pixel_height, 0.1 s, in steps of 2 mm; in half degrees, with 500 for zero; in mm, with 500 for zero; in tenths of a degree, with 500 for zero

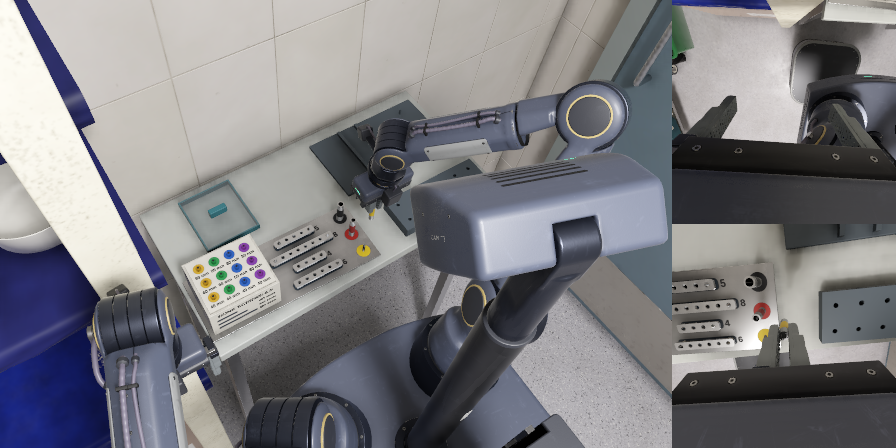R 115 979 681, -7 99 13, 85 0 52, 10. L -194 821 252, 0 100 0, 86 0 52, 110. Base. Camera 1944, 3 84 54, 100 -4 0

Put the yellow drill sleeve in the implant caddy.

R367222481499500500490 L174386562500500500500
